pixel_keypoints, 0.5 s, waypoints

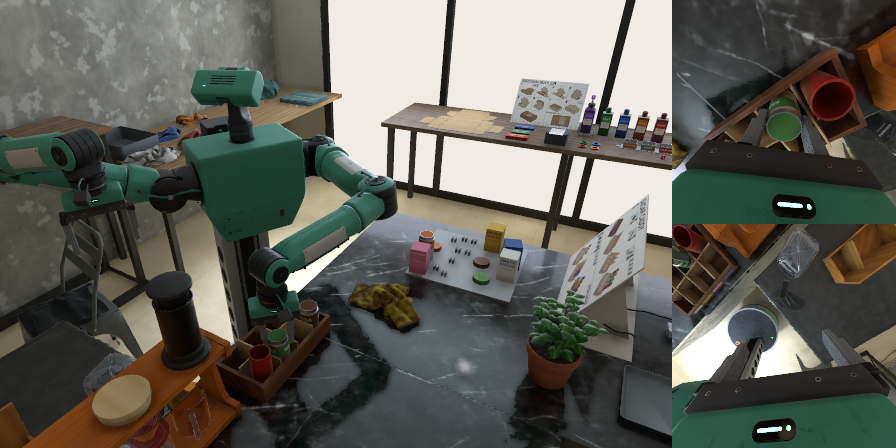R -496 36 1004, 3 87 49, -87 26 -41, 110. L -138 274 1101, 3 87 50, -97 14 -19, 49. Base. Camera 863, -3 -87 -49

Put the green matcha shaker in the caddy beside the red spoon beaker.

R256448500303511500239536500 L438613503429676503455669502 B500500500
